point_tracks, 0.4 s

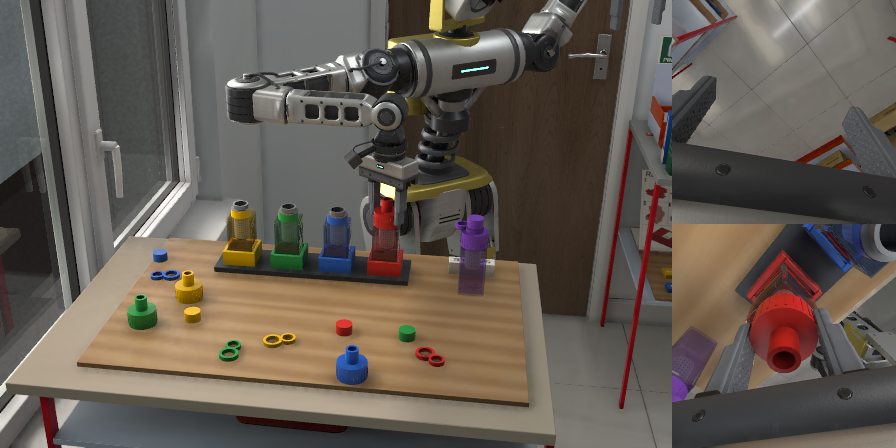R 100 -19 1727, 0 91 42, -73 -29 62, 50. L 639 -432 1877, 0 91 42, 88 -20 43, 110. Base. Camera 847, 0 -91 -42
0: (387.7, 155.7, 1.677)
1: (399.9, 218.4, 1.705)
2: (372.3, 208.4, 1.749)
10: (643.6, -38.0, 1.826)
11: (657.3, 17.2, 1.905)
12: (612.7, 23.3, 1.848)
base: (0.000, 0.000, 0.000)

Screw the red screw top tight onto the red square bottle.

0: (387.7, 156.0, 1.677)
1: (397.9, 218.5, 1.706)
2: (374.2, 208.8, 1.748)
10: (643.7, -38.0, 1.827)
11: (657.3, 17.3, 1.905)
12: (612.7, 23.3, 1.848)
